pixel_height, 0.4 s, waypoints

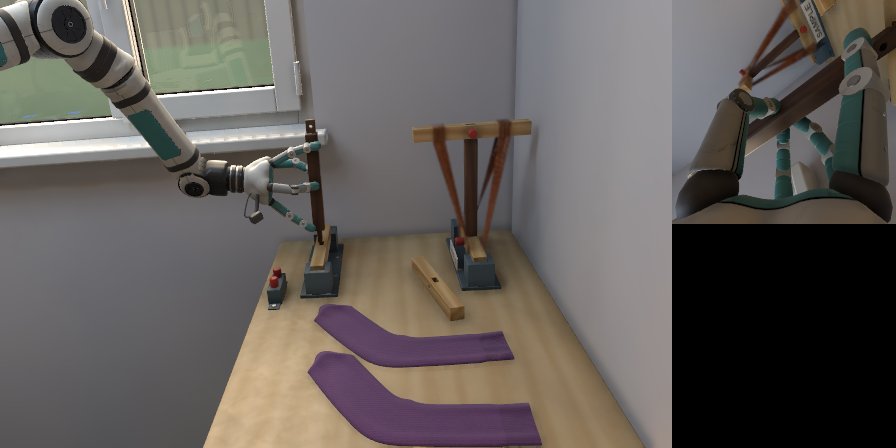R -80 352 1196, 99 15 6, -6 -2 100, 23, tips 0 -21 145, 94 -30 144, 12 14 145, -12 15 145, -89 -29 145. Base. Camera 563, -3 35 93, 100 8 0

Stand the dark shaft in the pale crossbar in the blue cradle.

R312186201500501500485t500530478i500500500m504478490r495478491l499500499 B500500500
